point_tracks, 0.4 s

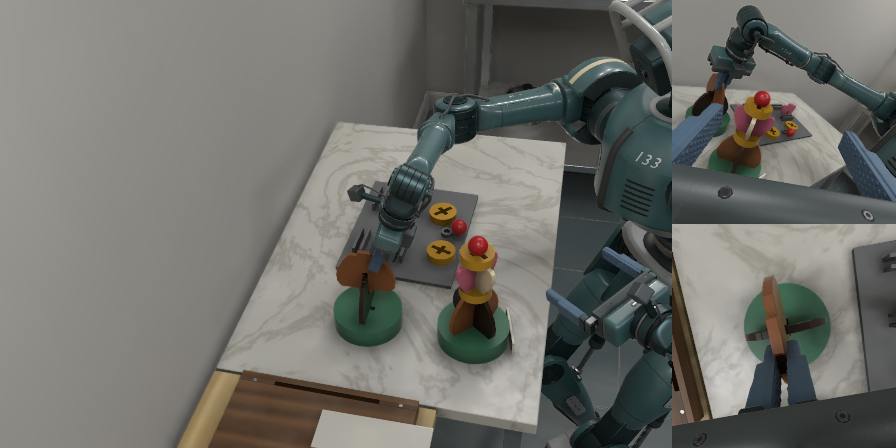R 76 75 1528, -25 69 69, 25 -64 73, 8. L 385 82 1247, -53 -46 72, 81 -53 26, 110. Base. Camera 1206, -7 -77 -64
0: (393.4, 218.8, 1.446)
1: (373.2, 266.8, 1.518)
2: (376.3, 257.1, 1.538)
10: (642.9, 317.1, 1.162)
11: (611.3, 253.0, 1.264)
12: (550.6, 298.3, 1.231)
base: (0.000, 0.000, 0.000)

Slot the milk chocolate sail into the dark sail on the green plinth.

0: (393.5, 221.4, 1.450)
1: (373.5, 268.8, 1.523)
2: (376.3, 259.8, 1.541)
10: (643.0, 317.1, 1.162)
11: (611.4, 253.1, 1.264)
12: (550.6, 298.3, 1.231)
